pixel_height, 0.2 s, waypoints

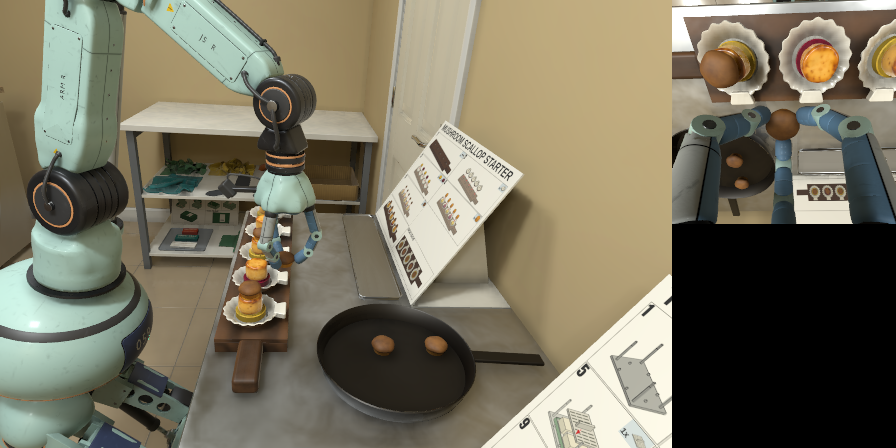R -63 357 642, 1 100 0, 46 0 89, 30, tips 0 -24 146, 19 11 146, -20 11 146. Base. Camera 466, 3 42 91, 100 -7 0

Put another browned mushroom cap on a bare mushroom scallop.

R272245112501501501486t500505498i494496497m506496497 B500500500
